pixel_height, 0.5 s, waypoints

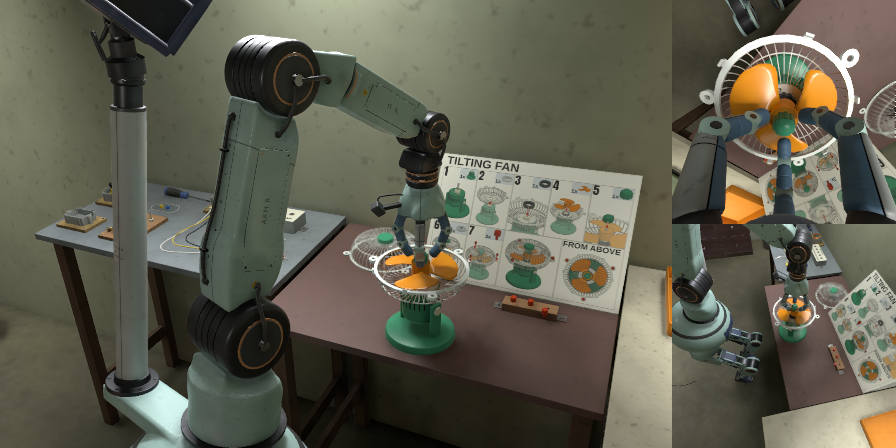R 137 604 1057, 0 100 0, 18 0 98, 39, tips 0 -27 146, 24 14 147, -23 14 146. Base. Camera 797, -2 45 89, 100 5 0

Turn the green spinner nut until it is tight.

R420252193500383500499t500500500i500500500m499500500 B500500500
